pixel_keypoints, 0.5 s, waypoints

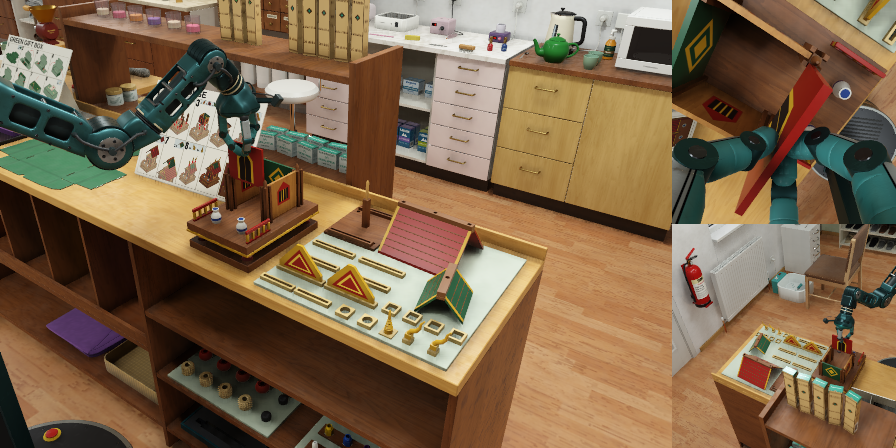R -217 -174 1352, 3 85 53, -57 45 -69, 3, tips 0 -13 153, 7 4 150, -7 4 152. Base. Camera 1627, 2 -87 -50

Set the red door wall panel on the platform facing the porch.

R402340514409409512405413516t500516491i498491497m507489494 B500500500
